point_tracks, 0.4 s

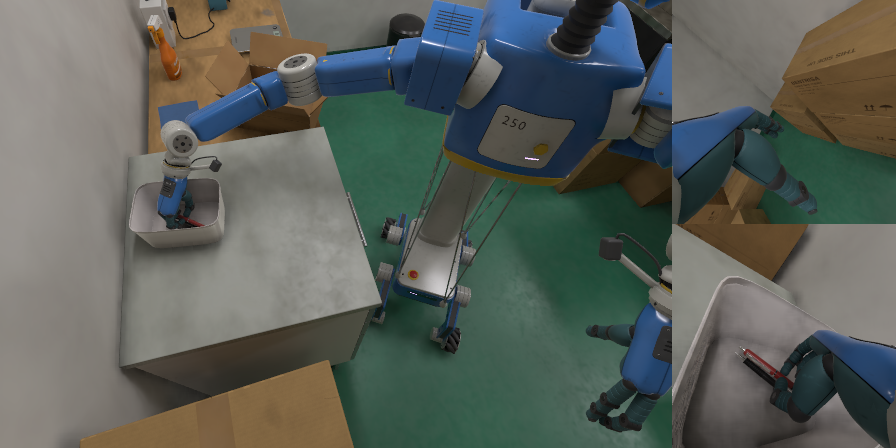R -397 -9 931, -4 51 86, -42 77 -48, 0, tips 18 35 106, 19 55 108, 7 45 65. L 368 208 502, -4 51 86, 30 -81 50, 96, tips 15 12 123, 21 -106 124, 4 -106 125. Base. Camera 1731, 4 -51 -86
0: (166.2, 192.5, 0.828)
1: (185.6, 216.5, 0.936)
2: (180.8, 222.4, 0.926)
3: (0.018, 0.035, 0.106)
4: (0.019, 0.055, 0.108)
5: (0.007, 0.045, 0.065)
10: (666.6, 353.8, 0.399)
11: (593.0, 330.8, 0.531)
12: (598.5, 415.0, 0.473)
13: (0.015, 0.012, 0.123)
14: (0.021, -0.106, 0.124)
15: (0.004, -0.106, 0.125)
base: (0.000, 0.000, 0.000)

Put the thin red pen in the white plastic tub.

0: (168.5, 195.5, 0.839)
1: (187.2, 218.9, 0.947)
2: (182.5, 224.7, 0.937)
3: (0.018, 0.038, 0.104)
4: (0.019, 0.052, 0.106)
10: (666.8, 353.6, 0.399)
11: (593.2, 330.7, 0.531)
12: (598.7, 414.9, 0.473)
